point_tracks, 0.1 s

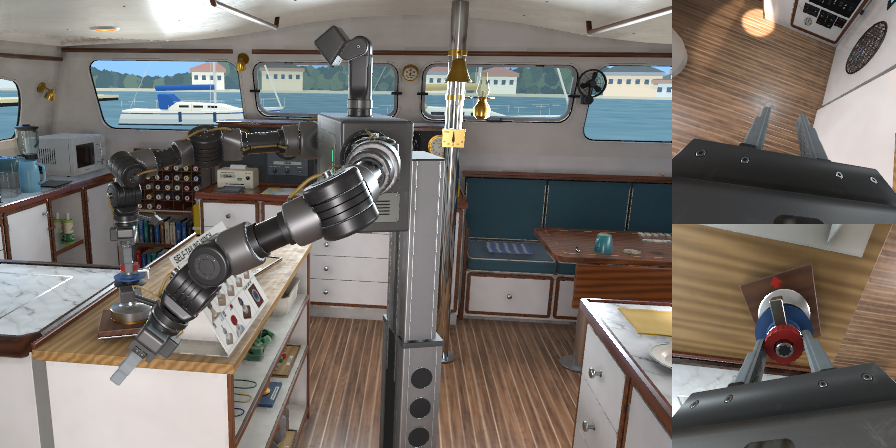R -593 118 1740, -1 97 23, 25 23 -94, 49. L -386 266 1098, -65 74 16, -1 -23 97, 37. Camera 707, 1 -97 -23
0: (125.5, 223.5, 1.712)
1: (129.4, 260.8, 1.772)
2: (127.6, 267.7, 1.707)
10: (162.3, 322.7, 1.079)
11: (127.0, 362.8, 1.126)
12: (116.7, 377.4, 1.070)

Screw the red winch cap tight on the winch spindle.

0: (125.6, 223.7, 1.711)
1: (134.5, 261.4, 1.768)
2: (121.6, 267.6, 1.708)
10: (162.1, 323.2, 1.079)
11: (126.8, 363.2, 1.126)
12: (116.5, 377.8, 1.071)
